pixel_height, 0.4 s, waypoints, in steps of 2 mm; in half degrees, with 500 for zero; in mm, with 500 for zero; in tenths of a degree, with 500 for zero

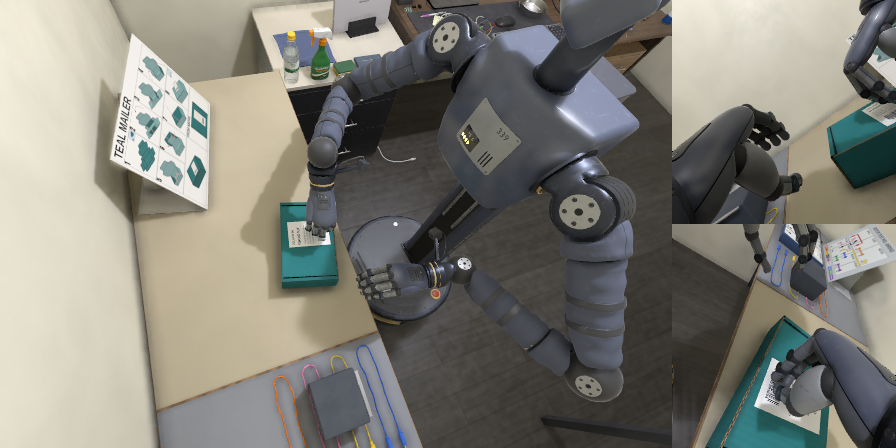R 71 829 388, 0 100 0, 9 0 -100, 0, tips 14 36 122, 22 49 125, 4 49 125, -13 51 122, -28 53 110. L 178 791 227, -70 70 -11, 69 71 12, 47, tips 15 -16 124, 21 -78 125, 4 -78 125, -13 -78 121, -28 -81 110. Base. Camera 1747, 11 90 43, 99 -12 0

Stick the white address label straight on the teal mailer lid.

R324233451500500500501t502516495i498491496m501496497r500500500 L371290484500500500505t500503500i500498500m500498500r500497501l500497500 B500500500
